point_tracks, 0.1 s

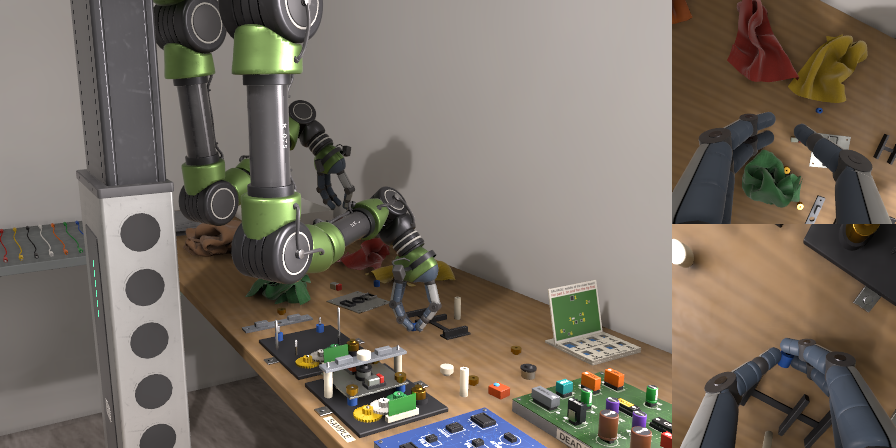R 156 198 1330, -1 100 10, -89 -5 45, 4, tips 0 -11 145, 12 5 145, -12 14 147. L 10 -55 1707, 23 89 38, 70 11 -70, 20, tips 0 20 146, 12 -18 147, -12 -18 147. Base. Camera 1330, -2 -97 -22
0: (414.4, 262.8, 1.319)
1: (418.7, 322.9, 1.325)
2: (407.5, 321.5, 1.336)
3: (0.000, -0.011, 0.145)
4: (0.012, 0.005, 0.145)
5: (-0.012, 0.014, 0.147)
10: (327.7, 158.0, 1.662)
11: (344.4, 202.3, 1.693)
12: (333.3, 200.9, 1.722)
13: (0.000, 0.020, 0.146)
14: (0.012, -0.018, 0.147)
15: (-0.012, -0.018, 0.147)
base: (0.000, 0.000, 0.000)

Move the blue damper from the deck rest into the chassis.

0: (412.6, 261.7, 1.340)
1: (416.4, 322.0, 1.327)
2: (406.5, 321.5, 1.334)
3: (0.000, -0.006, 0.143)
4: (0.012, 0.006, 0.145)
5: (-0.012, 0.008, 0.145)
10: (327.8, 158.1, 1.662)
11: (344.5, 202.4, 1.693)
12: (333.4, 200.9, 1.722)
13: (0.000, 0.019, 0.146)
